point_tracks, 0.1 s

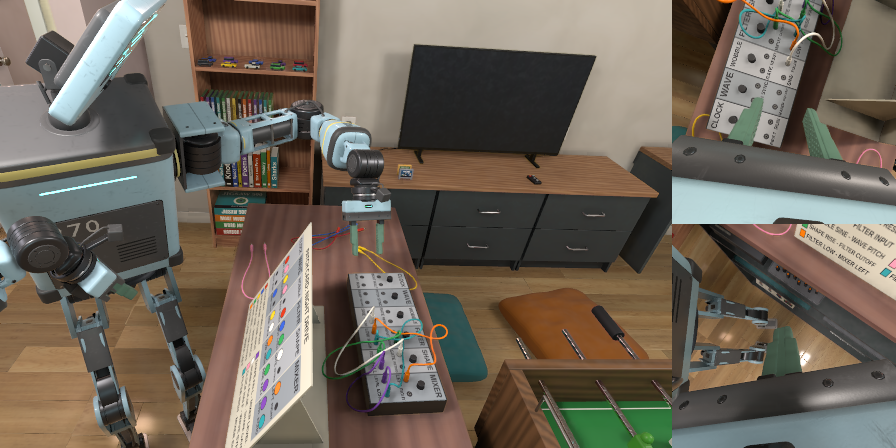R -414 136 823, 28 50 82, 77 39 -50, 0. L 76 63 1003, 3 100 6, -98 4 -18, 50. Base. Camera 781, 7 -83 -55
0: (80.7, 266.3, 0.725)
1: (125.0, 288.9, 0.828)
2: (130.2, 293.6, 0.818)
10: (365.0, 199.5, 0.995)
11: (352.4, 249.6, 0.997)
12: (380.1, 248.1, 1.009)
base: (0.000, 0.000, 0.000)

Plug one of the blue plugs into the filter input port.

0: (80.7, 266.5, 0.725)
1: (125.0, 288.9, 0.828)
2: (130.3, 293.8, 0.818)
10: (369.0, 186.9, 1.016)
11: (352.5, 233.9, 1.037)
12: (379.8, 234.6, 1.043)
